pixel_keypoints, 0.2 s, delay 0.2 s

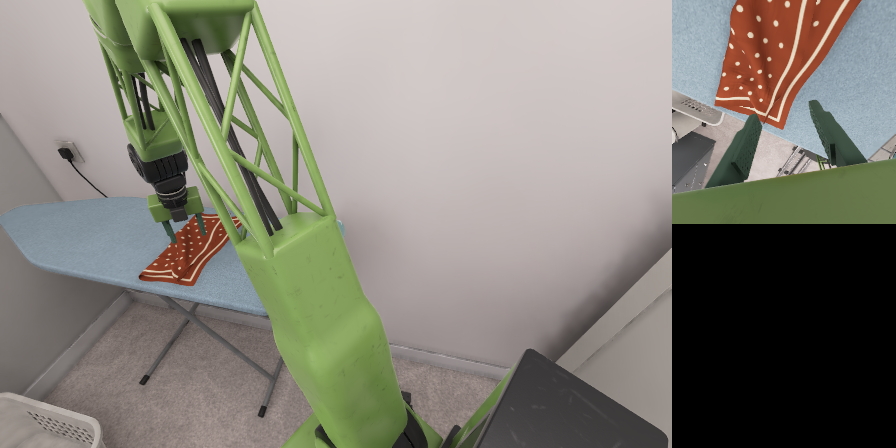R -401 32 788, -8 72 69, 88 -27 39, 63. Base. Camera 1513, 0 -78 -63

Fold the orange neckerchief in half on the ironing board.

R350427497347494486375465521 B500500500
